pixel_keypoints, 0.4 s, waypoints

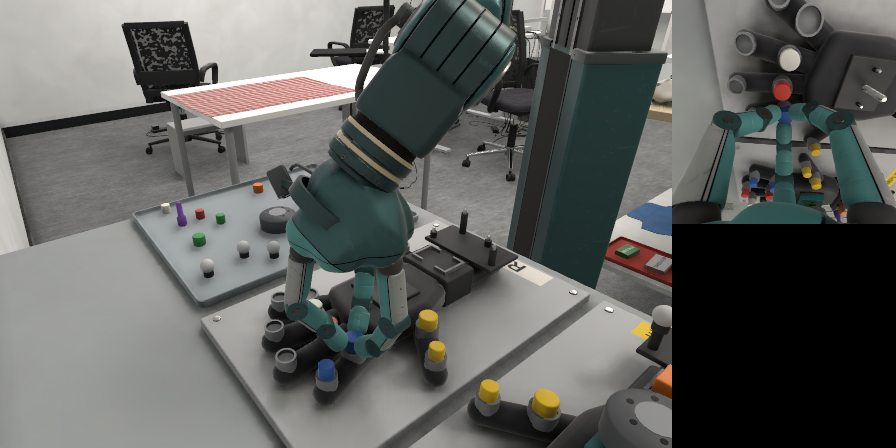R 15 97 401, 3 88 48, 98 -13 18, 11, tips 0 -13 151, 13 7 152, -12 7 152. Base. Camera 332, -3 -88 -47

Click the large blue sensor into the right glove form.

R514477497496664495535653498t500498500i503501500m498502500 B500500500
